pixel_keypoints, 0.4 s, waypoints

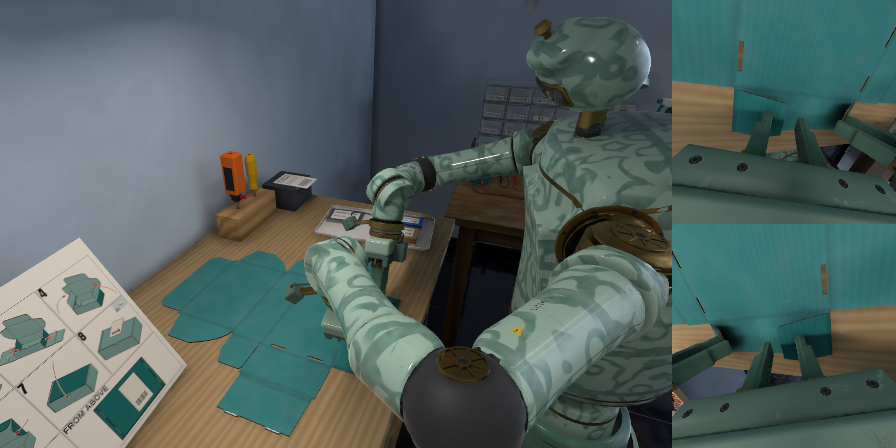R 85 142 824, -10 98 16, 36 -11 93, 31. L 38 194 733, 18 65 74, 35 -75 57, 31. Base. Camera 576, -1 -87 -49

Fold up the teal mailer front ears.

R549516491536607494543597494 L512603499524637501515673501 B500500500
